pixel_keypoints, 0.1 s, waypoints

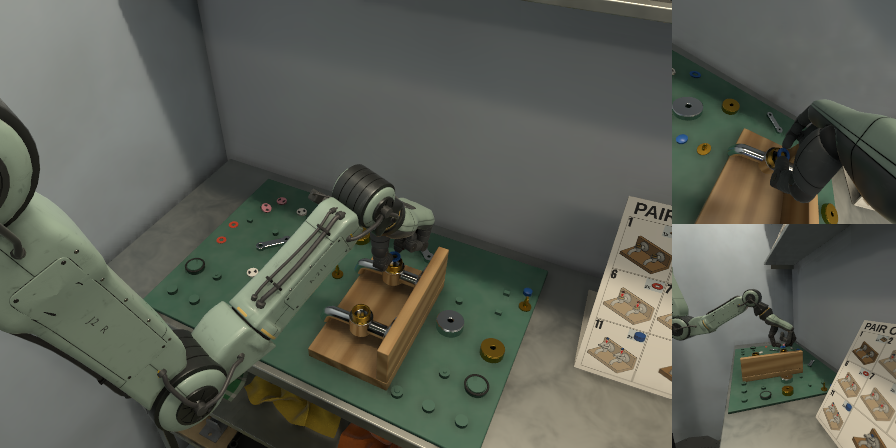R 107 60 1025, 3 75 66, 63 -53 57, 7, tips 23 36 129, 24 72 131, 8 54 76, -14 51 67. Base. Camera 841, -3 -75 -66

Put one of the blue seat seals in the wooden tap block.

R561473502556554504561545500t500505498i501494498m500500500r500499501 B500500500
